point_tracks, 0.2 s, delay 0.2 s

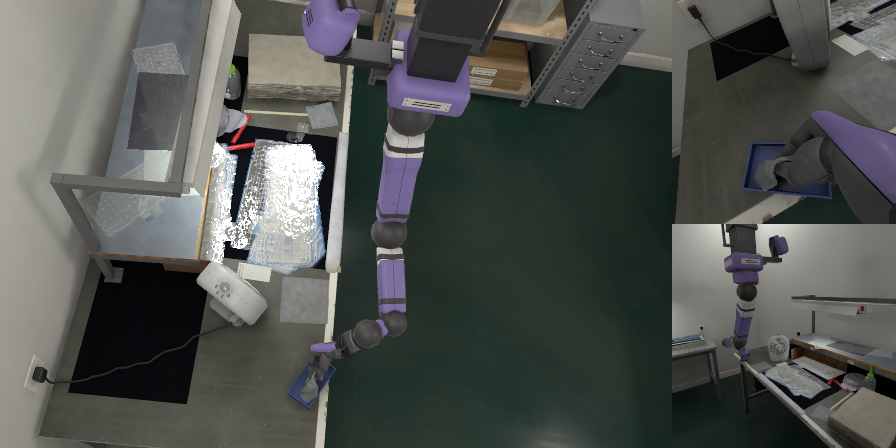R -66 439 1722, -31 92 25, -69 -40 61, 0, tips 11 43 123, 17 53 120, 7 35 73, -8 29 64, -17 31 56. Camera 1783, 13 -45 -88
0: (324.8, 339.1, 1.692)
1: (314.3, 377.2, 1.716)
2: (309.7, 373.4, 1.728)
3: (0.011, 0.043, 0.123)
4: (0.017, 0.053, 0.120)
5: (0.007, 0.035, 0.073)
6: (-0.008, 0.029, 0.064)
7: (-0.017, 0.031, 0.056)

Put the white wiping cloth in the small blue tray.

0: (324.4, 340.2, 1.705)
1: (314.1, 378.0, 1.729)
2: (309.5, 374.2, 1.741)
3: (0.016, 0.058, 0.117)
4: (0.019, 0.044, 0.117)
5: (0.007, 0.033, 0.072)
6: (-0.009, 0.029, 0.062)
7: (-0.016, 0.031, 0.057)
